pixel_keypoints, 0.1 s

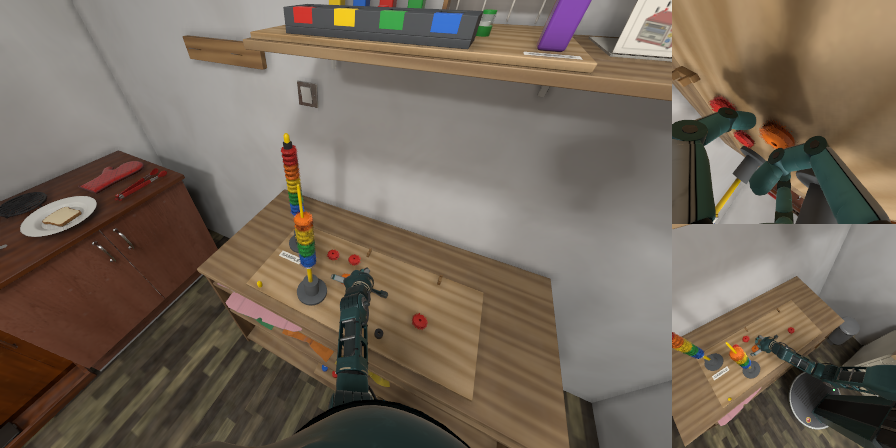R 49 219 930, -23 14 96, -74 62 -27, 64, tips 0 -44 144, -19 -11 99, -49 28 153. Base. Head 23 45. Camera 831, 0 -71 -70

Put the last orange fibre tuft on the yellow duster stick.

R522593507521575508503601505t500500500i500500500m499501500 B500500500
